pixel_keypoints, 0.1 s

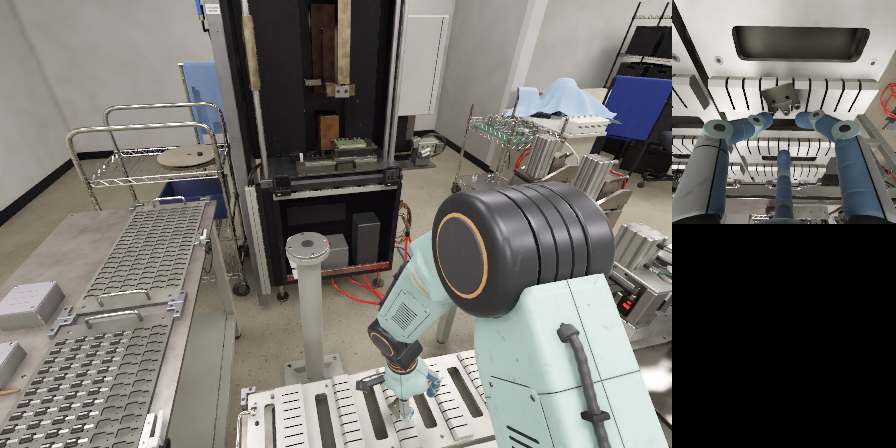R 165 385 711, 24 79 56, 29 -61 74, 45, tips 0 -23 146, 20 12 146, -38 22 146. Base. Camera 1550, 0 -84 -54

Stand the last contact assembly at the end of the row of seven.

R566715501572780505575739498t500500501i499499499m510494500 B500500500
